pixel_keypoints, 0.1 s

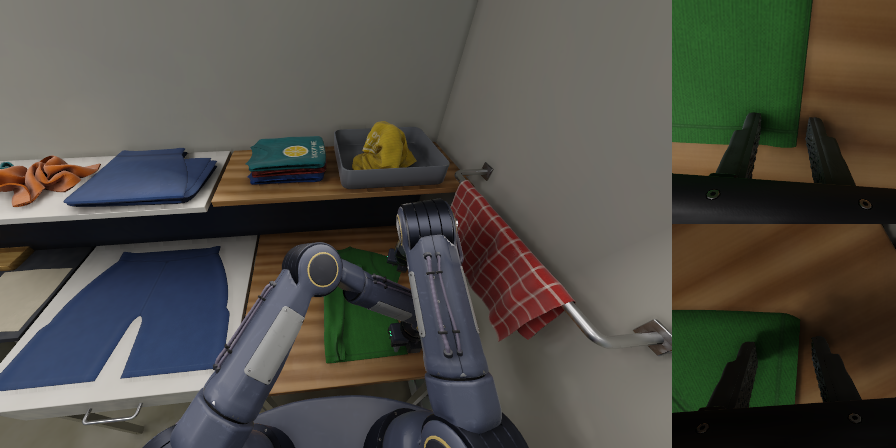R 254 160 951, 13 36 92, 95 21 -22, 43. L 206 374 737, 0 73 69, 100 -5 6, 36. Base. Head -5 43. Camera 1554, 0 -72 -69

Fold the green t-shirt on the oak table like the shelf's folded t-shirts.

R567549502 L574657503573681502558682503 B500500500 E501500
